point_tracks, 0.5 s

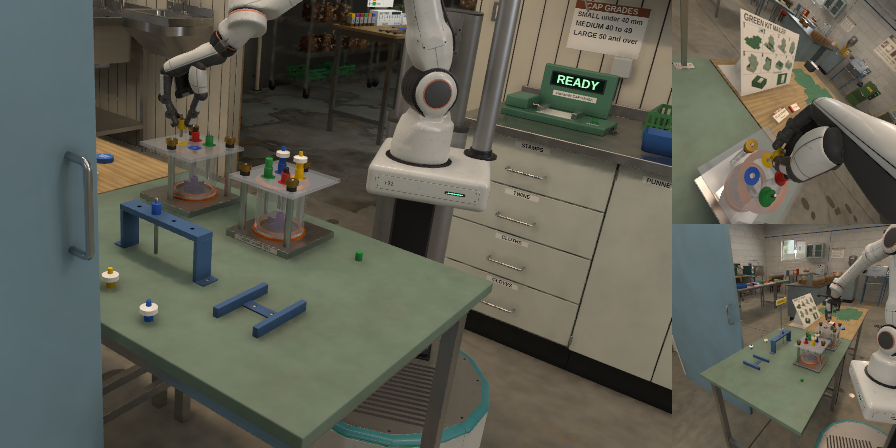R -369 -253 1610, -14 91 40, -97 -21 14, 7, tips 21 50 177, 35 79 178, 8 78 178, -14 61 79, -31 60 72. Base. Camera 611, 11 -92 -37
0: (183.7, 67.3, 1.562)
1: (186.4, 118.4, 1.608)
2: (175.7, 116.2, 1.611)
3: (0.021, 0.050, 0.177)
4: (0.035, 0.079, 0.178)
5: (0.008, 0.078, 0.178)
6: (-0.014, 0.061, 0.079)
7: (-0.031, 0.060, 0.072)
base: (0.000, 0.000, 0.000)

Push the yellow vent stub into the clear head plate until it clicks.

0: (183.2, 72.6, 1.566)
1: (184.4, 123.2, 1.613)
2: (176.6, 121.5, 1.615)
3: (0.025, 0.066, 0.172)
4: (0.032, 0.068, 0.174)
5: (0.008, 0.073, 0.175)
6: (-0.014, 0.062, 0.079)
